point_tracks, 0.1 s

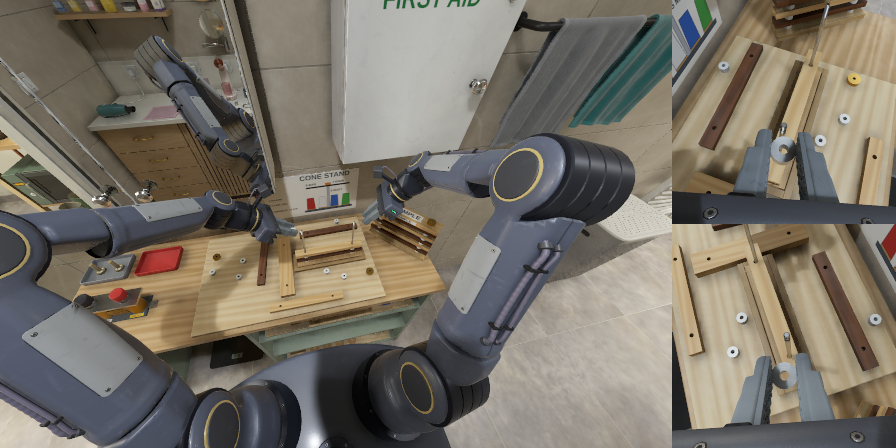R 95 -20 696, -57 51 64, 4 -76 65, 18. L -133 16 671, 63 21 75, 46 68 -58, 19. Base. Camera 743, 0 -65 -76
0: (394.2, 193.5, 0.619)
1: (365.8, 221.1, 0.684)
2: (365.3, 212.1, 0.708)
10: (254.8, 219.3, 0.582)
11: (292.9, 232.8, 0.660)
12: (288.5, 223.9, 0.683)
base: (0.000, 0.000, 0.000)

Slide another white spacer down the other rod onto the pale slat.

0: (391.8, 193.4, 0.624)
1: (363.7, 219.7, 0.692)
2: (363.4, 212.6, 0.711)
10: (254.7, 219.4, 0.582)
11: (292.4, 232.0, 0.662)
12: (288.8, 224.8, 0.680)
